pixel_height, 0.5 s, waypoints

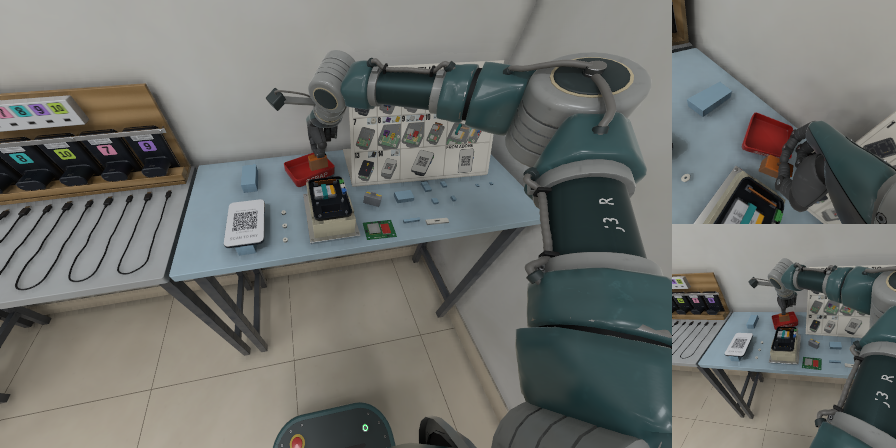R -46 374 538, -2 100 -8, -24 7 97, 0, tips 17 40 106, 21 53 108, 7 45 63, -10 43 56, -22 42 51. Base. Camera 496, 0 77 64, 100 0 0

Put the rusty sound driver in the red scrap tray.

R311152076501480503500t503513492i501488491m500500500r500499500l500500501
